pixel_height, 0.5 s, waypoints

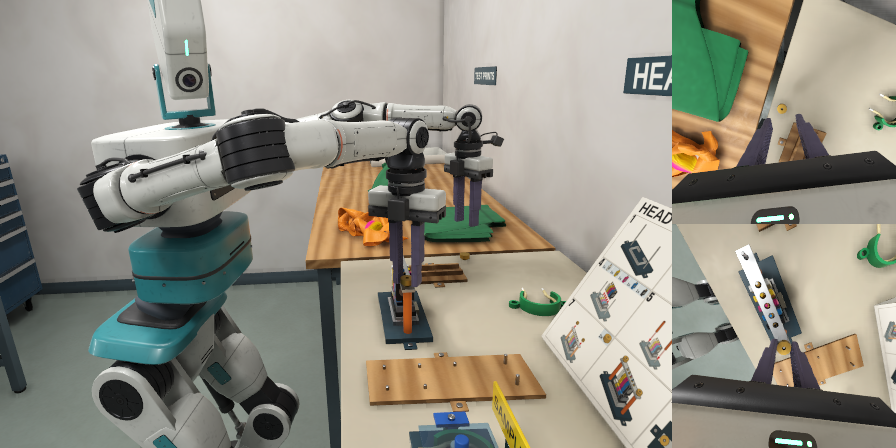R 112 362 795, 0 100 0, 86 0 -52, 25. L 319 373 1164, 0 100 0, 44 0 -90, 44. Base. Camera 489, -2 30 95, 100 6 0

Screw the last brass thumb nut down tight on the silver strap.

R407276126500626500476 L466218115 B500500500
